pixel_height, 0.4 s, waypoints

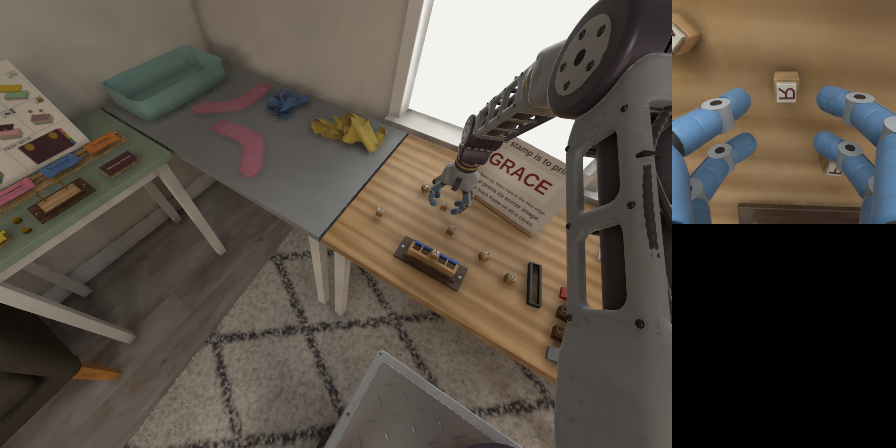R 336 642 523, -1 100 0, 86 1 -50, 44, tips 18 -30 147, 18 30 147, -18 30 147, -18 -29 147. Base. Camera 691, 0 82 57, 100 0 0

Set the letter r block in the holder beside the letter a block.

R443206026500501500474t500514500i500485500m500486500r500515500 B500500500
